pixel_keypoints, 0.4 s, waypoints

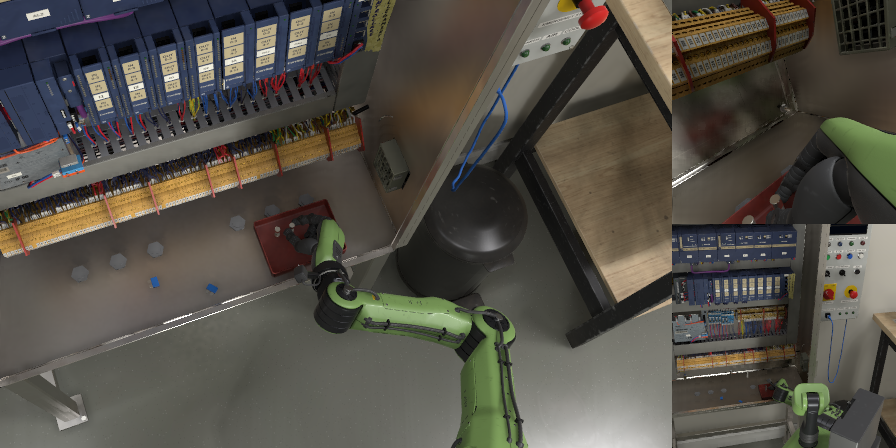R -78 7 1467, -68 -22 70, 56 -77 30, 2, tips 16 34 125, 16 58 125, 6 45 63, -10 42 56. Camera 1406, 11 -36 -93

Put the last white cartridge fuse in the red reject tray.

R503519480453506480464485482t500492500i499509500m500498505r500498506
